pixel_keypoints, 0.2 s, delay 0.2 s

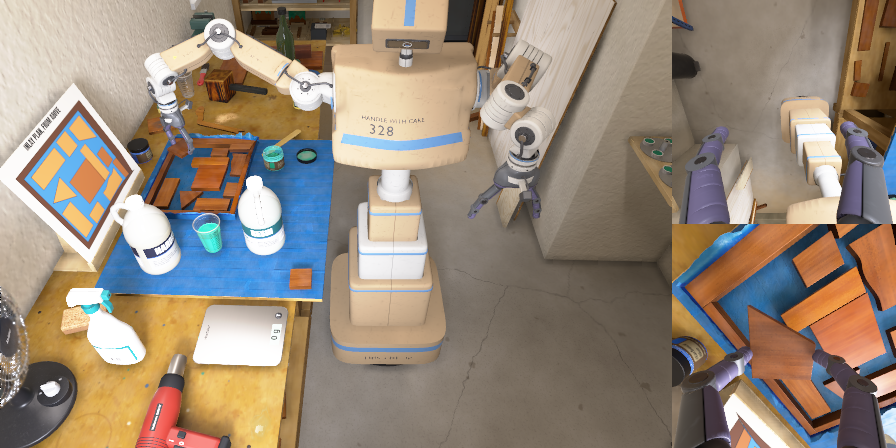R -528 -266 1595, 3 69 72, 80 42 -44, 69, tips 0 -45 146, 0 41 147. L 391 -25 1080, 3 69 72, -100 0 3, 126, tips 0 75 146, 0 -74 147. Base. Camera 1056, -3 -69 -72

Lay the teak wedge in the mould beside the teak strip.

R336336514343371516349389511t500517498i500476496 L679424500 B500500500
